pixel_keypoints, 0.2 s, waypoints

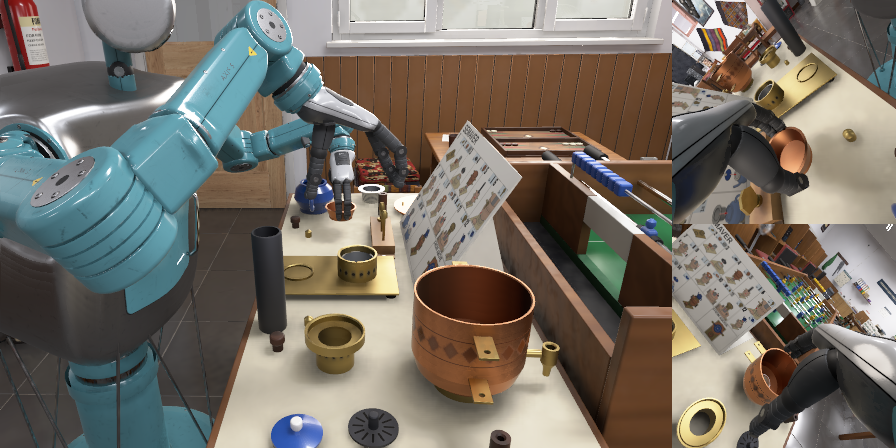R 24 -55 700, 10 91 41, 97 -18 16, 96, tips 15 -12 123, 21 106 124, 4 106 125. L 10 -36 1247, 2 93 37, -15 -36 92, 60, tips 15 -10 124, 24 -85 125, 6 -85 125. Base. Camera 529, -1 -92 -40

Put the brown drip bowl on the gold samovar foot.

R508304500t500500500i500500500m500500500 L500406484499473480502487490t500494500i500502500m500505499
